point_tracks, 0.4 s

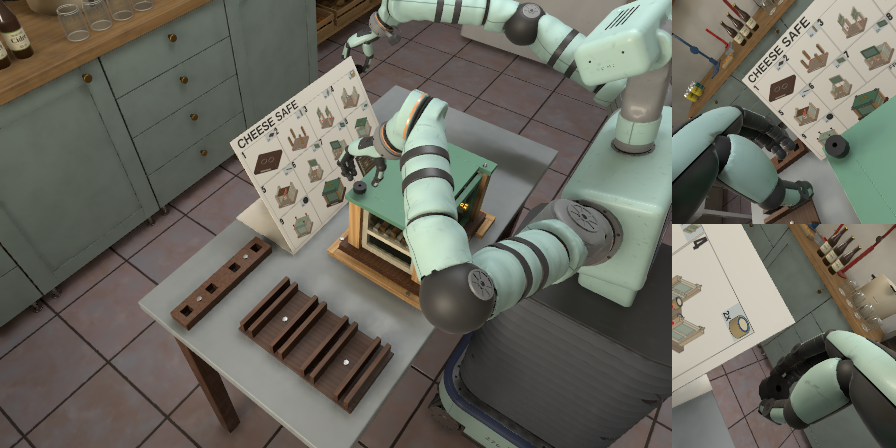R 57 -412 1290, 0 65 76, -98 -16 14, 20, tips 13 22 104, 20 56 106, 5 55 105. L 51 -87 920, 0 66 75, 88 36 -31, 34, tips 13 -16 104, 20 -62 105, 6 -63 105. Base. Camera 917, 0 -65 -76
0: (358.1, 22.9, 1.199)
1: (364.2, 67.6, 1.287)
2: (349.1, 65.9, 1.292)
3: (0.013, 0.022, 0.104)
4: (0.020, 0.056, 0.106)
5: (0.005, 0.055, 0.105)
10: (365.0, 125.1, 0.829)
11: (375.3, 181.4, 0.911)
12: (349.6, 172.0, 0.928)
13: (0.013, -0.016, 0.104)
14: (0.020, -0.062, 0.105)
15: (0.006, -0.063, 0.105)
base: (0.000, 0.000, 0.000)

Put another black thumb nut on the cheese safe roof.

0: (362.8, -5.1, 1.129)
1: (366.1, 43.7, 1.219)
2: (355.9, 43.0, 1.221)
3: (0.014, 0.032, 0.102)
4: (0.019, 0.051, 0.104)
5: (0.005, 0.050, 0.104)
10: (364.9, 125.3, 0.829)
11: (375.4, 181.6, 0.911)
12: (349.3, 172.1, 0.928)
15: (0.006, -0.063, 0.106)
